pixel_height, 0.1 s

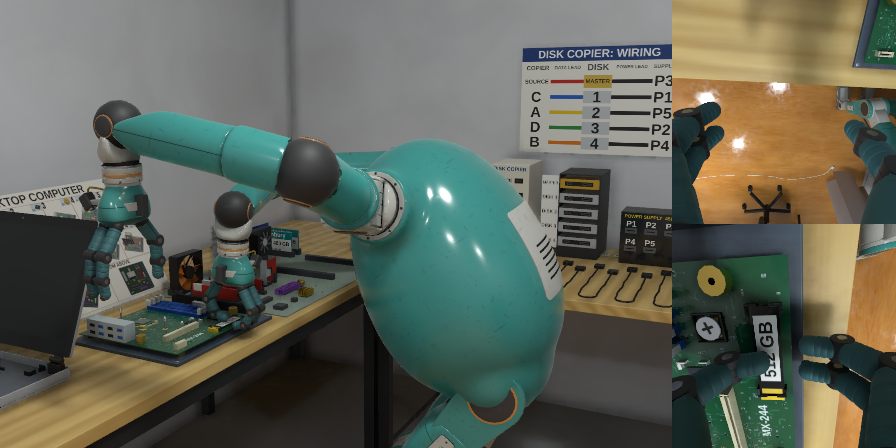R -211 483 1435, -6 100 6, 87 8 -48, 22, tips 0 -20 127, 12 19 131, -12 19 131. L -320 303 1128, 0 100 0, 48 0 88, 108, tips 0 63 146, 12 -62 146, -12 -62 146. Base. Camera 500, 0 19 98, 100 1 0

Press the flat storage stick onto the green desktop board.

R232324017500500499501t500498505i500499500m500500500 L128278197500500500501t500500500i500500500m500500500 B500500500
